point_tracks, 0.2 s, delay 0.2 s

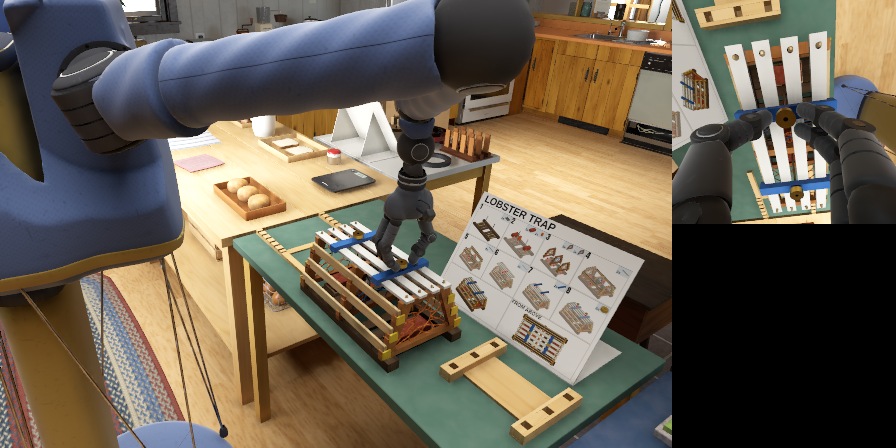R 152 77 1163, -4 89 45, -93 14 -35, 30, tips 0 -27 177, 15 25 178, -15 25 178. Camera 1575, 1 -89 -45
0: (407.5, 209.2, 1.109)
1: (411.7, 255.4, 1.172)
2: (392.3, 258.9, 1.155)
3: (0.000, -0.027, 0.177)
4: (0.015, 0.025, 0.178)
5: (-0.015, 0.025, 0.178)

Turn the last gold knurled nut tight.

0: (405.5, 208.6, 1.112)
1: (404.0, 251.9, 1.186)
2: (398.5, 261.9, 1.144)
3: (0.000, -0.026, 0.176)
